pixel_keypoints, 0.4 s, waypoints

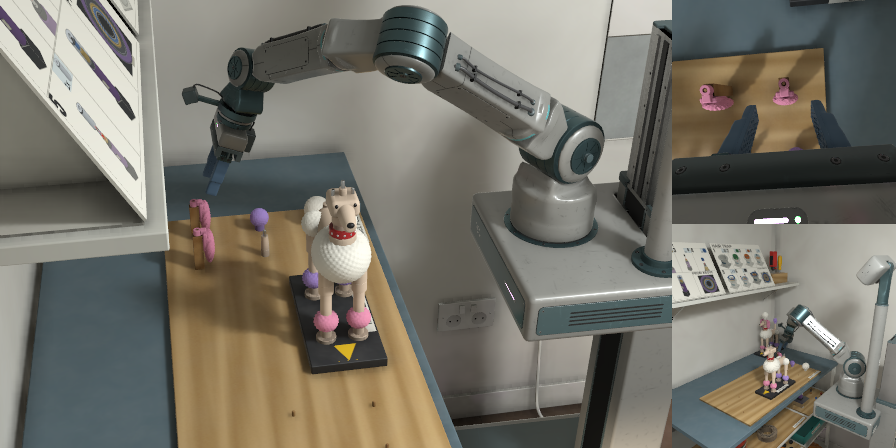R -225 -80 1844, -37 82 43, -18 -52 83, 55. Camera 1037, 0 -85 -53

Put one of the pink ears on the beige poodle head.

R393403521
